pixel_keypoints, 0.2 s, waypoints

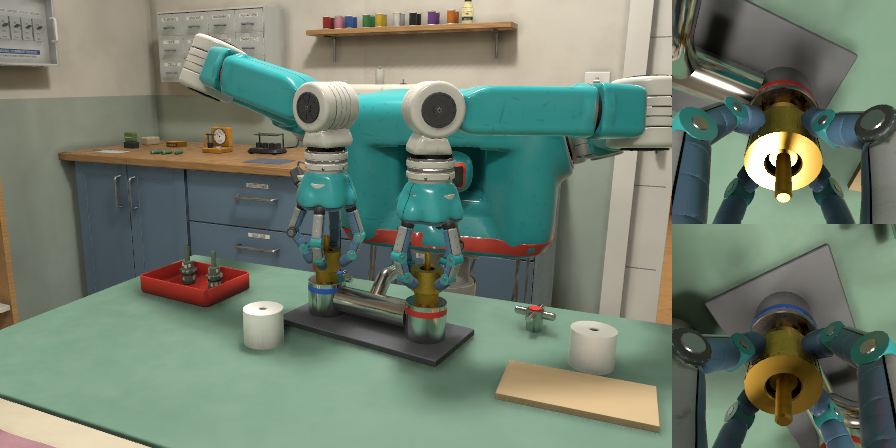R -13 49 882, 0 97 23, 97 6 -24, 34, tips 0 -24 121, 24 0 121, 0 24 122, -24 0 122. L 118 69 792, 0 98 22, 83 -13 55, 34, tips 0 23 121, 24 0 122, 0 -24 122, -24 0 122. Base. Camera 338, 0 -97 -23

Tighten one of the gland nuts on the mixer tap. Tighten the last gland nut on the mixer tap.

R488424500477546498503549501t500529481i460500469m500459468r541500467 L592439499601572494578580506t500470480i459500468m500542467r541500468 B500500500
